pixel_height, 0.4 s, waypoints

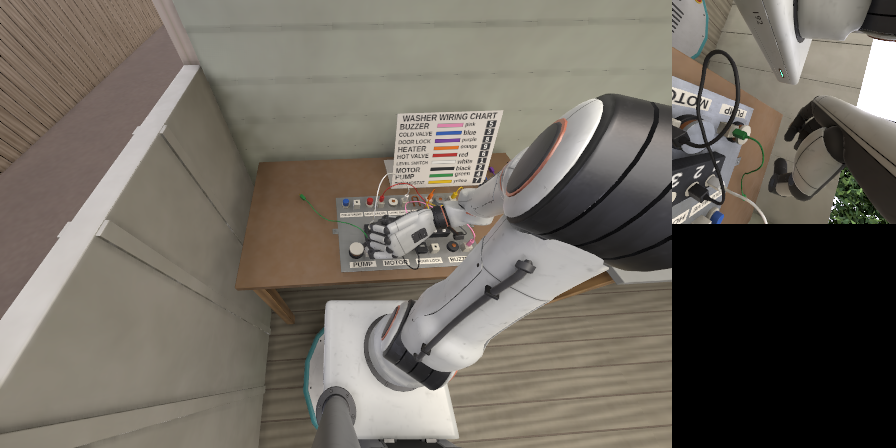R 110 603 368, -64 54 54, -60 9 -80, 21, tips 24 36 155, 24 96 157, 9 61 105, -14 57 94, -30 55 84. Base. Head 0 56. Camera 751, 0 83 55, 100 0 0

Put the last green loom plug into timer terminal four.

R350204210519491490501t500500500i500500500m500500500r500500501l500500500 B500500500
